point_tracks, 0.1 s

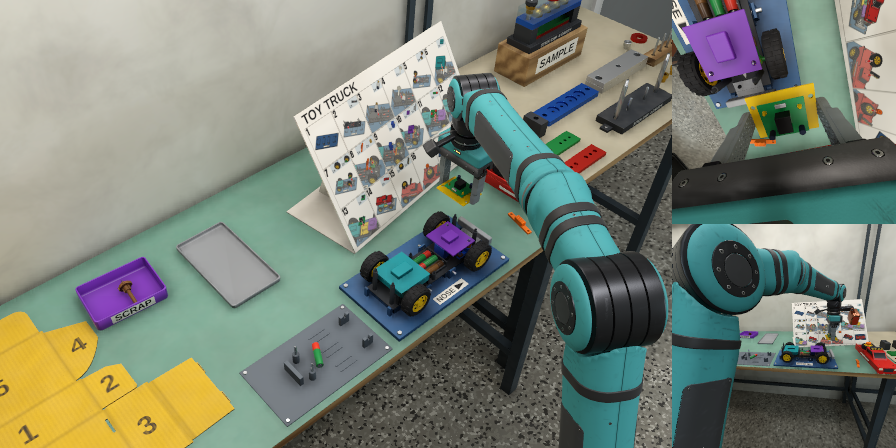R 258 -76 1484, 0 72 69, -65 -52 55, 75. Camera 1098, -1 -72 -70
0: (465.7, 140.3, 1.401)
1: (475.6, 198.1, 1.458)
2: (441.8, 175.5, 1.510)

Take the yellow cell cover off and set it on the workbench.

0: (472.7, 138.7, 1.454)
1: (480.3, 193.1, 1.514)
2: (451.1, 173.7, 1.560)
